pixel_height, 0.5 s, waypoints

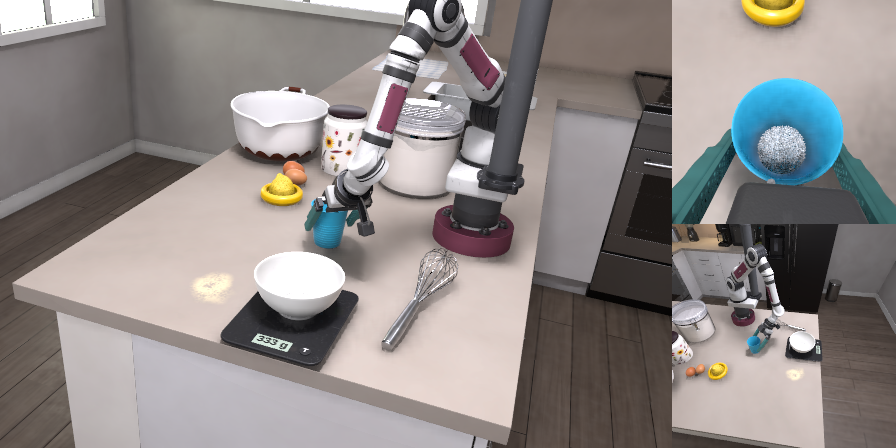R 31 575 1175, -22 77 60, 94 -1 35, 80. Camera 625, 3 44 90, 100 -8 0

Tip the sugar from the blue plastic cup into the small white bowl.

R326227030500499500500
